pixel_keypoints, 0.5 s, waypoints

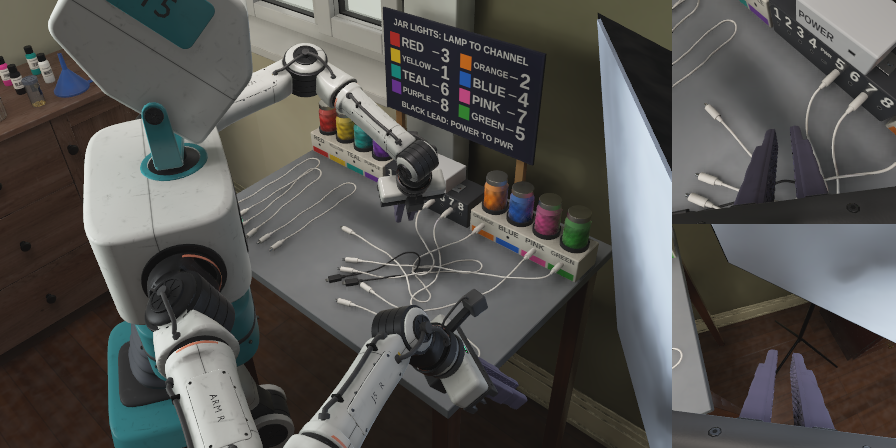R 260 250 1012, 69 44 58, 27 59 -76, 17. L 150 -20 1501, 0 37 93, 99 -15 7, 16. Base. Camera 1801, -9 -78 -62

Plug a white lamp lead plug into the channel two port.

R627711500 L549459522533485521521496510
